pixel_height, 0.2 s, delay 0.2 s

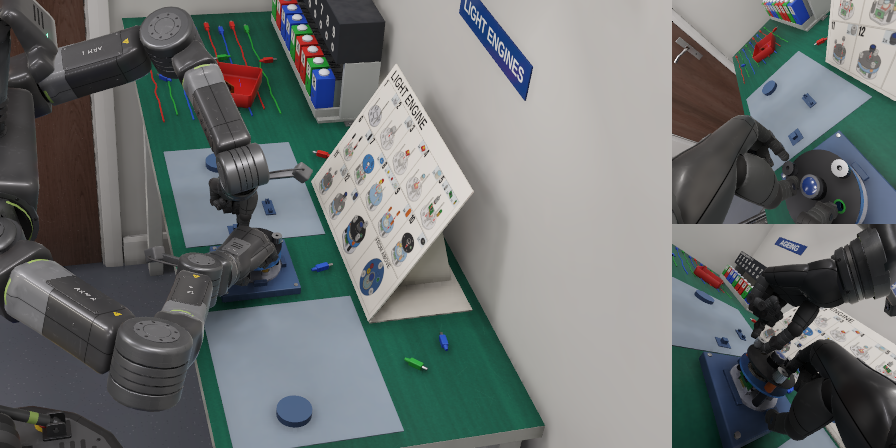R -55 1185 1429, 25 84 48, 38 -54 75, 29, tips 15 17 124, 15 77 125, 7 44 75, -10 40 66, -21 39 60. L -79 1161 1508, 0 100 1, 18 1 -98, 12, tips 15 -28 124, 15 -66 126, 7 -44 72, -10 -40 65, -21 -39 59. Base. Camera 1246, 5 60 79, 100 -8 0

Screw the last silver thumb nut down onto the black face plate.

R251265058499500501497t500500500i501495499m499500500r500500500l500500500 L241223085500500500491t500494500i501508500m500500502r500500501l500500500 B500500500
